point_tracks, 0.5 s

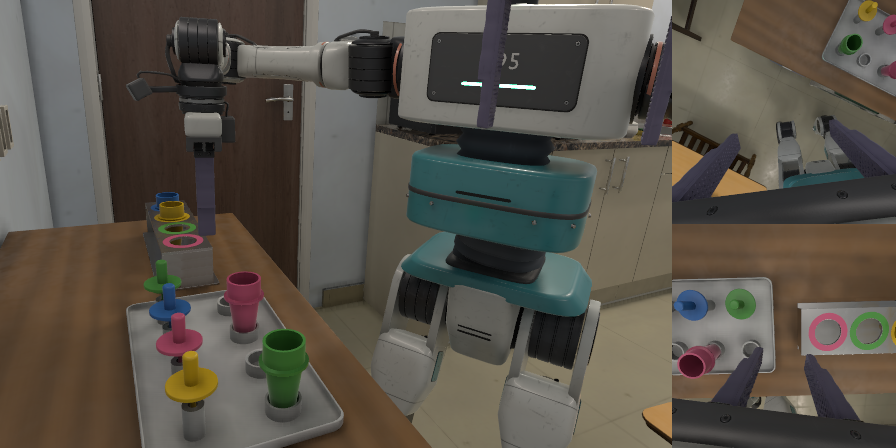R -201 -7 742, -5 95 32, -27 -32 91, 60. L 209 -94 440, -5 95 31, -85 -20 48, 128. Base. Camera 367, 5 -95 -32
0: (202.6, 141.5, 0.704)
1: (206.0, 227.2, 0.706)
2: (204.9, 211.1, 0.778)
10: (589.8, -23.5, 0.402)
11: (481.4, 113.6, 0.476)
12: (656.2, 129.7, 0.405)
base: (0.000, 0.000, 0.000)

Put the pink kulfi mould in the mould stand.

0: (232.7, 157.1, 0.608)
1: (236.6, 256.1, 0.610)
2: (232.2, 235.0, 0.682)
10: (590.1, -23.5, 0.402)
11: (481.5, 113.6, 0.476)
12: (656.2, 129.8, 0.405)
